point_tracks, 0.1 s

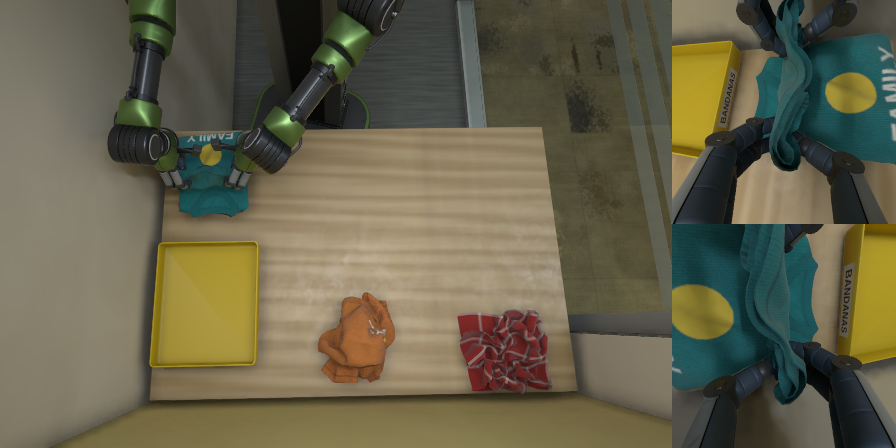R -372 -111 1037, 5 45 89, 5 89 -46, 0, tips 0 -7 142, 12 9 145, -12 10 145. L -254 -116 1040, -51 42 75, -5 -89 46, 1, tips 0 7 141, 12 -11 145, -12 -12 145. Base. Camera 1093, 1 -22 -97
0: (162.2, 147.5, 0.930)
1: (183.0, 174.2, 1.042)
2: (182.1, 181.0, 1.033)
3: (0.000, -0.007, 0.142)
4: (0.012, 0.009, 0.145)
5: (-0.012, 0.010, 0.145)
10: (248.7, 148.9, 0.950)
11: (231.4, 172.1, 1.045)
12: (230.8, 179.4, 1.035)
13: (0.000, 0.007, 0.141)
14: (0.012, -0.011, 0.145)
15: (-0.012, -0.012, 0.145)
base: (0.000, 0.000, 0.000)

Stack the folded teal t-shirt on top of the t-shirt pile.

0: (163.7, 156.5, 0.938)
1: (184.2, 179.6, 1.051)
2: (183.4, 186.7, 1.043)
3: (0.000, 0.006, 0.135)
4: (0.012, -0.003, 0.139)
5: (-0.012, -0.004, 0.138)
10: (249.2, 157.3, 0.957)
11: (232.1, 177.8, 1.054)
12: (231.7, 184.9, 1.045)
13: (0.000, -0.007, 0.135)
14: (0.012, 0.003, 0.139)
15: (-0.012, 0.001, 0.139)
